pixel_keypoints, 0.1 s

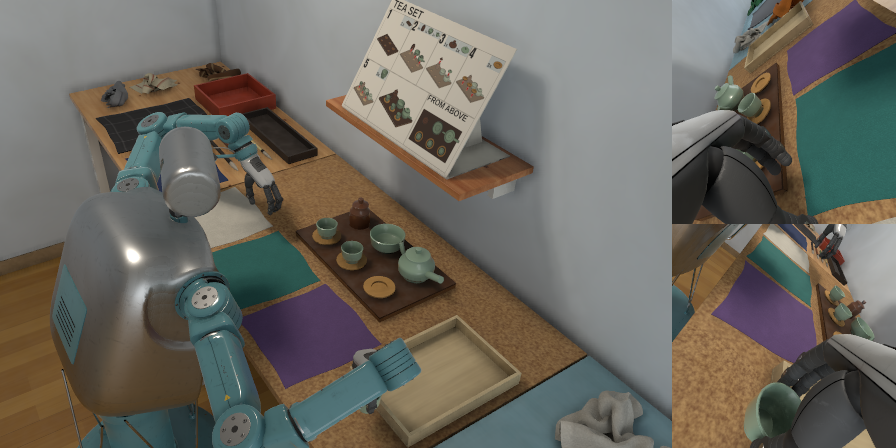R 58 333 1258, -1 81 59, -22 -57 79, 48, tips 15 13 125, 21 76 125, 4 76 125. L -203 -53 1757, -2 81 59, -80 -36 47, 55, tips 15 -12 124, 21 -82 126, 4 -83 125. Base. Camera 1098, 1 -81 -59

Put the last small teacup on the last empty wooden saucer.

R532668522533745526527715516t501513499i500492499m500496499 L423414500414462501437478499t500500500i500500500m500500500 B500500500
